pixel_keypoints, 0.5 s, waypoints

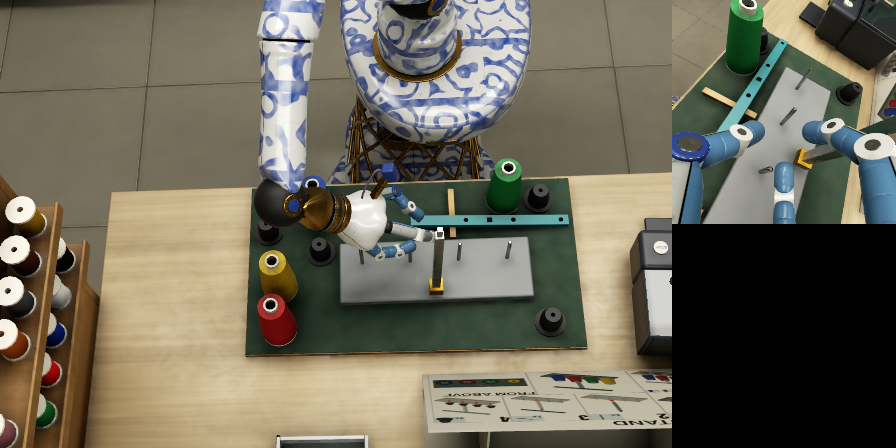R 125 12 1503, 80 17 57, 5 93 -35, 38, tips 0 -27 146, 23 13 146, -23 14 147. Base. Camera 2401, -7 -43 -90

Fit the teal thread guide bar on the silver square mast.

R601440505618458529621512527t500500500i500500500m501500499 B500500500
